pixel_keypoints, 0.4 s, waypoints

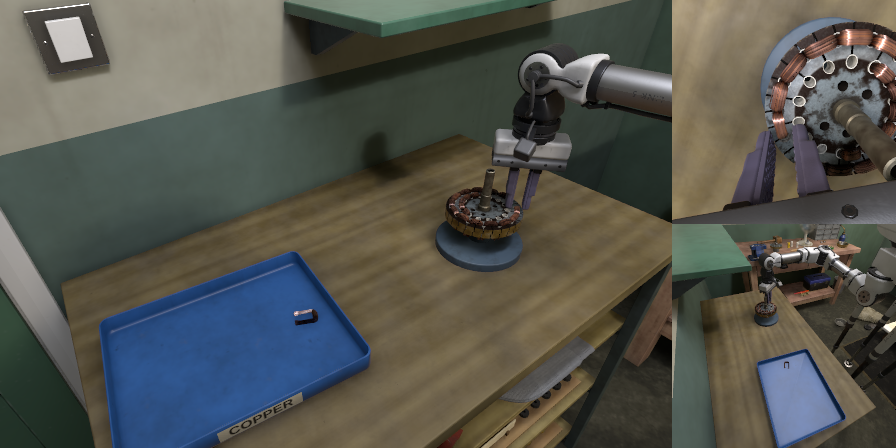R 319 -42 761, 4 82 57, -96 -13 25, 17. Base. Camera 522, -5 -81 -58

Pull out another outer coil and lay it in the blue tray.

R693373504684468507673465501 B500500500
